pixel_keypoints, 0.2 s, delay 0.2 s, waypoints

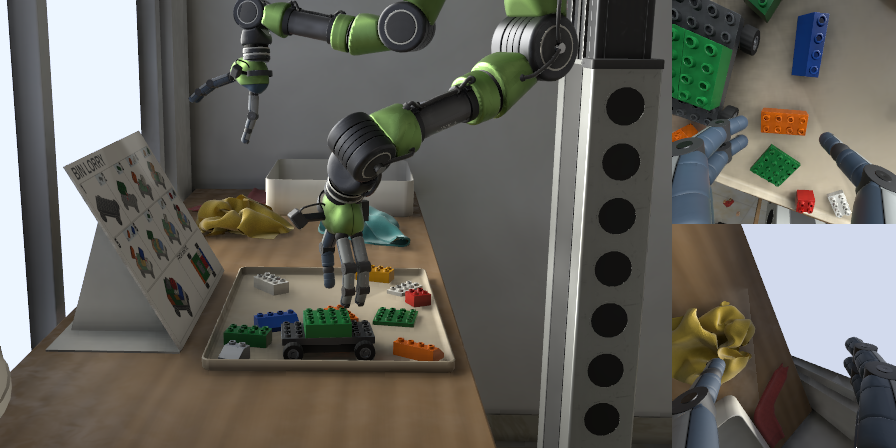R -254 -238 1986, -59 78 23, -77 -62 14, 126, tips 0 -75 146, 12 74 147, -12 74 147. L 7 96 1362, -1 98 22, -37 -20 91, 78, tips 0 48 145, 12 -47 147, -12 -47 147. Base. Camera 453, 1 -98 -22

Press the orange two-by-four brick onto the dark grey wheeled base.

R416273501410369501361309500i500500500m500500500 L505496504491596505517624503t500500500i500500500m500500500 B500500500
